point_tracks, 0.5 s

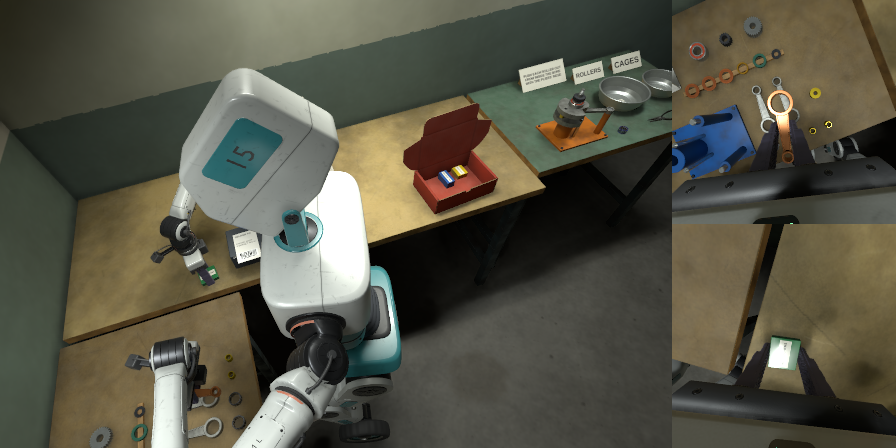R -420 166 1267, 8 59 80, -48 -68 55, 50. L -335 397 913, -13 60 79, -6 -80 60, 21. Base. Camera 1895, -7 -60 -80
0: (192.8, 254.3, 1.171)
1: (209.6, 282.0, 1.247)
2: (203.3, 265.8, 1.286)
10: (183.7, 377.2, 0.819)
11: (193.9, 382.7, 0.926)
12: (191.3, 401.1, 0.901)
base: (0.000, 0.000, 0.000)

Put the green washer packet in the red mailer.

0: (188.0, 247.0, 1.138)
1: (205.3, 275.4, 1.216)
2: (199.3, 260.0, 1.252)
10: (183.7, 377.1, 0.818)
11: (193.8, 383.5, 0.924)
12: (191.3, 400.2, 0.902)
